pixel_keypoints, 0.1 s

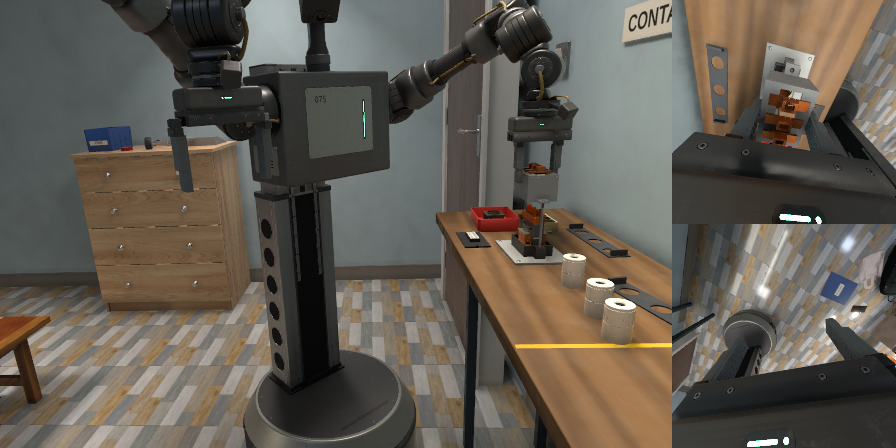R -153 -67 635, 5 96 27, -78 21 -60, 110. L 413 -99 926, 5 96 26, -100 3 8, 57. Base. Camera 1160, -5 -96 -27

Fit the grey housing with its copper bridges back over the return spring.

R382296500 L700350505680438504714436505 B500500500
